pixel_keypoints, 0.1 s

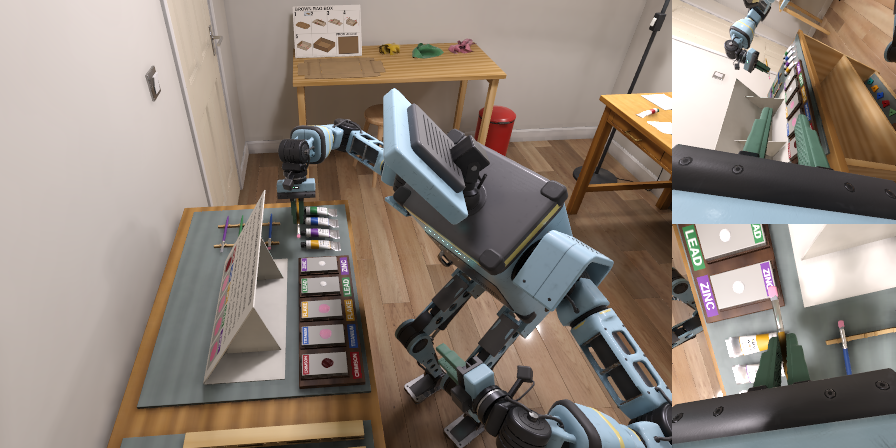R -115 -14 1361, 3 94 35, -100 5 -5, 8. L 219 268 907, -42 -39 82, 23 83 51, 28. Base. Camera 972, -1 -78 -63

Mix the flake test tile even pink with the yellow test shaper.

R445424533451480521445481521 L648758500608708500605684500
